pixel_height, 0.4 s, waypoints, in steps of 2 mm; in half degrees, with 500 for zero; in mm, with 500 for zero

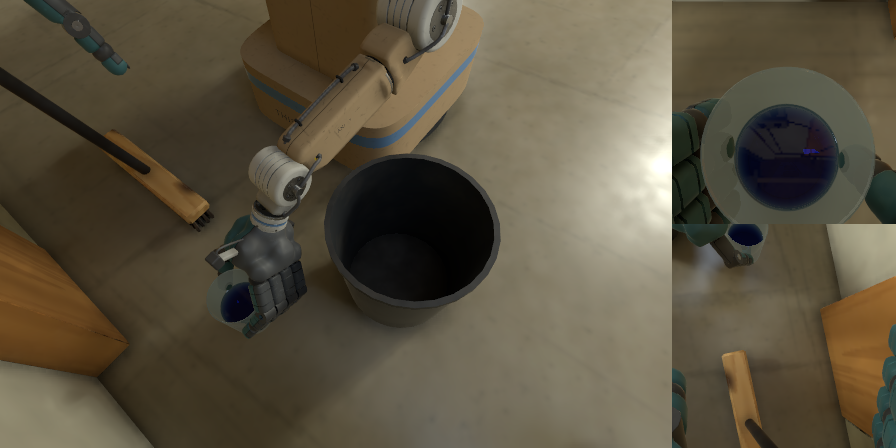R -433 337 426, 7 91 -40, -77 -20 -60, 156, tips 0 -96 181, 43 93 184, 14 93 184, -14 93 184, -43 93 184. L -212 678 211, -36 81 -46, -78 0 62, 84, tips 0 59 180, 43 -51 184, 14 -52 184, -14 -51 184, -43 -51 184. Camera 833, -6 88 47, 100 7 0

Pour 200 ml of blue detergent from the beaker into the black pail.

R041076248501500499500 L246297079499500500486t500479498i500510499m500511499r500510499l500510499
